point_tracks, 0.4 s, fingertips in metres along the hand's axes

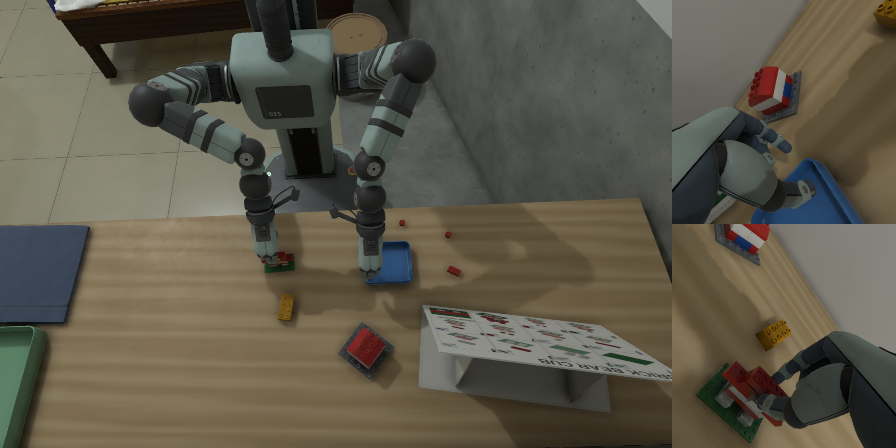R -152 77 1044, 5 46 89, 8 88 -46, 7, tips 13 25 104, 13 52 106, 5 38 56, -8 35 49. L 73 110 1021, 5 47 88, -2 -88 47, 21, tips 12 -15 104, 13 -62 105, 5 -36 62, -8 -34 55. Base. Camera 1037, -4 -42 -91
0: (265.0, 232.8, 0.938)
1: (274.3, 248.9, 1.050)
2: (274.4, 258.8, 1.038)
3 thumb: (0.013, 0.025, 0.104)
4 index: (0.013, 0.052, 0.106)
5 middle: (0.005, 0.038, 0.056)
6 ring: (-0.008, 0.035, 0.049)
10: (365.4, 247.7, 0.916)
11: (364.2, 260.3, 1.031)
12: (365.1, 276.1, 1.012)
13 thumb: (0.012, -0.015, 0.104)
14 index: (0.013, -0.062, 0.105)
15 middle: (0.005, -0.036, 0.062)
16 ring: (-0.008, -0.034, 0.055)
base: (0.000, 0.000, 0.000)

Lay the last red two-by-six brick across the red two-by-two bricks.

0: (262.8, 235.3, 0.925)
1: (273.7, 247.7, 1.041)
2: (274.0, 261.1, 1.026)
3 thumb: (0.013, 0.018, 0.104)
4 index: (0.013, 0.059, 0.106)
5 middle: (0.005, 0.037, 0.057)
6 ring: (-0.008, 0.034, 0.051)
10: (365.5, 247.7, 0.916)
11: (364.3, 260.3, 1.031)
12: (365.2, 276.1, 1.012)
14 index: (0.012, -0.061, 0.105)
15 middle: (0.005, -0.037, 0.062)
